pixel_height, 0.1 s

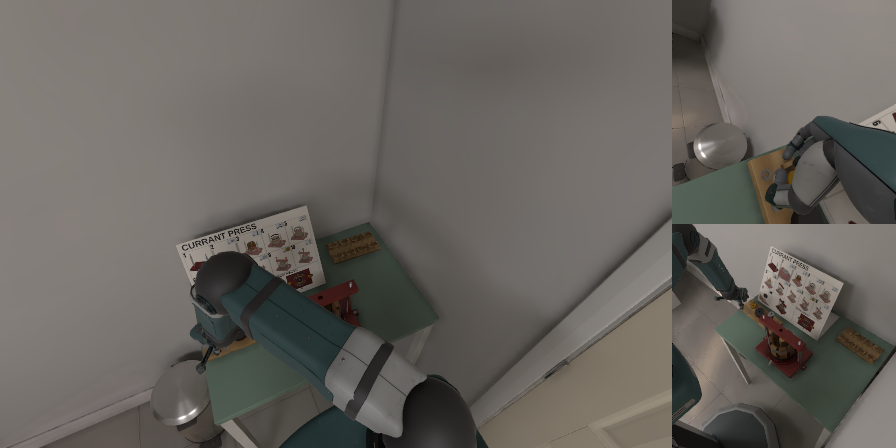R -382 970 409, 0 100 0, -83 1 56, 8, tips 17 29 105, 19 61 106, 6 43 73. Base. Camera 1014, 0 72 69, 100 0 0

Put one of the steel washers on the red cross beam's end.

R210346040501500501504t500499501i499505502m500500501 B500500500
